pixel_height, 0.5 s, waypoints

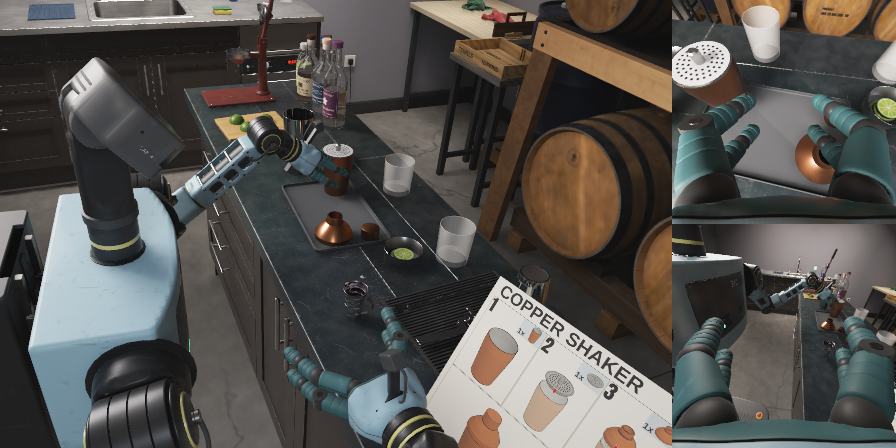R 39 504 489, -46 7 89, 88 -10 46, 112, tips 19 -66 131, 19 66 131, -19 66 131, -19 -66 131. L 30 670 1231, 68 60 42, 52 1 -86, 53, tips 19 35 131, 19 -34 131, -19 -34 131, -19 34 131. Base. Camera 812, 3 55 83, 100 -6 0

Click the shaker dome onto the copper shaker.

R343346309500500500500 L338198113495507506501t500500500i500500500m500500500r500500500 B500500500
